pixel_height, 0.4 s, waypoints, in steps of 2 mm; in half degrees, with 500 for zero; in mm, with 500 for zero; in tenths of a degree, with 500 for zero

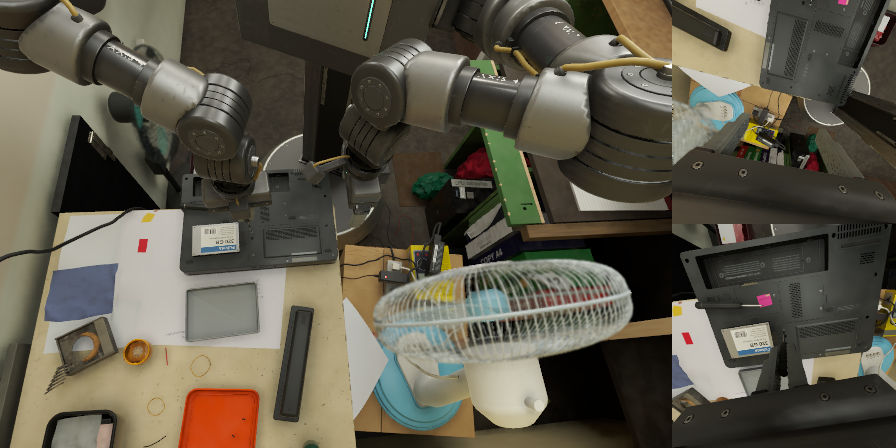R -113 670 284, 0 100 -1, 98 0 20, 10. L 90 602 298, -1 100 0, -11 0 99, 92. Base. Camera 1529, 9 92 37, 99 -10 0

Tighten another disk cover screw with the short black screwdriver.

R244213430500475501490 L351197463 B500500500
